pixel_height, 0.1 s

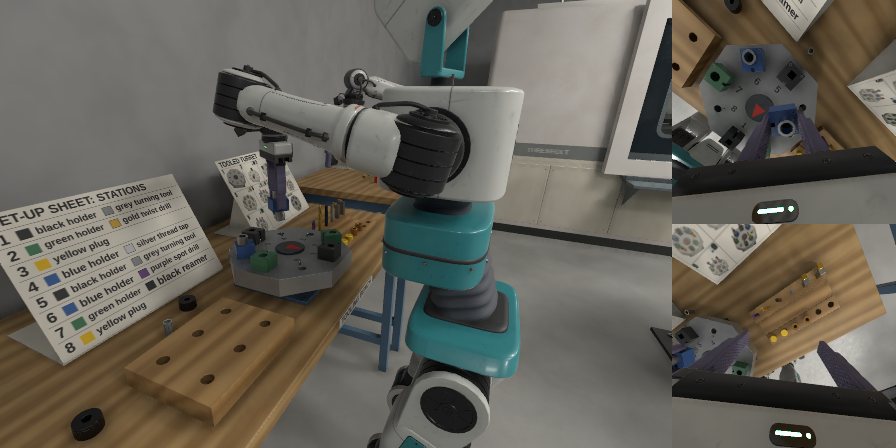R 40 205 1123, -8 100 -2, 90 7 44, 128. L -156 273 900, 2 100 -1, -48 1 88, 46. Base. Camera 472, 1 35 94, 100 -2 0

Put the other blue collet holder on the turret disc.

R346163268500500500500 L278207170501511502490 B500500500
